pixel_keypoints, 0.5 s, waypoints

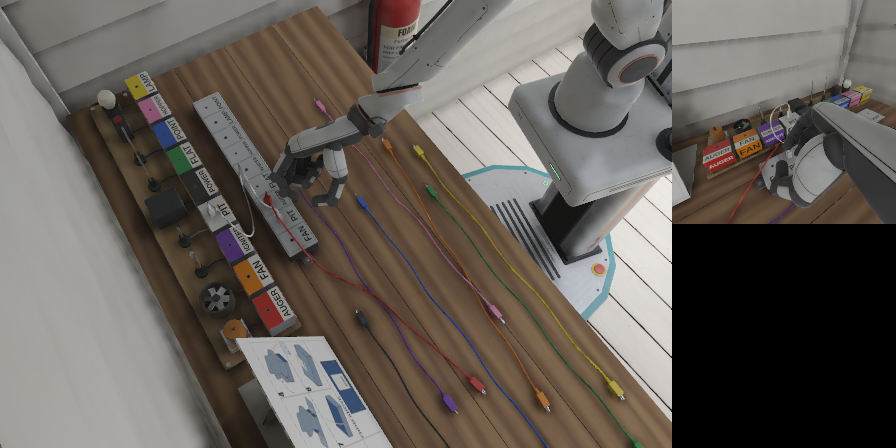R -62 -39 1145, -16 89 42, -97 -22 9, 10, tips 24 44 154, 25 89 156, 9 62 105, -14 57 93, -30 55 84. Base. Camera 1119, 0 -46 -89

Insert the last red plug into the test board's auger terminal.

R534481435549563444530568438t500500500i500500500m500500501r500500500l500500500
